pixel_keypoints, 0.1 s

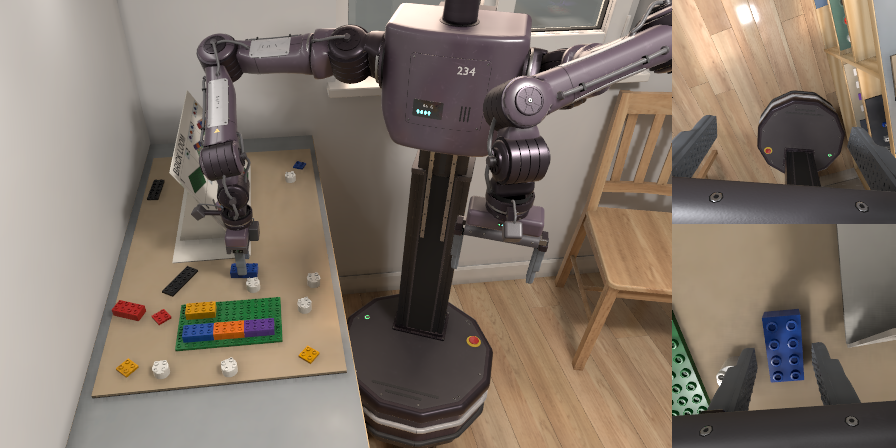R -221 91 1306, 0 79 62, -2 -62 79, 46. L 258 71 905, 0 78 62, -96 -18 23, 110. Base. Camera 1730, 0 -78 -62

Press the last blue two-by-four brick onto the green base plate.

R402503507407567519408557495 L668476500615551500695574500 B500500500
